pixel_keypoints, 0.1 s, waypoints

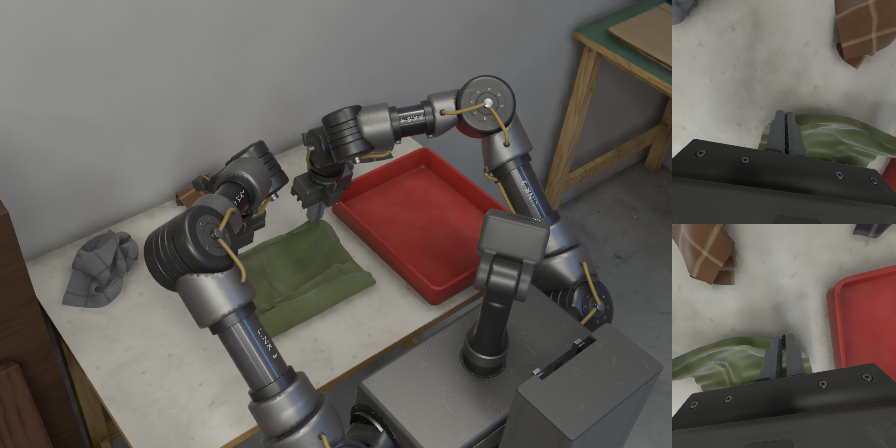R -42 -21 1654, -16 59 79, 80 -39 46, 7. L -200 54 1564, -16 59 79, 80 -40 45, 2. Base. Camera 1212, 3 -72 -69

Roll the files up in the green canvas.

R497425478479483481492474482 L406487477403536480396541482 B500500500
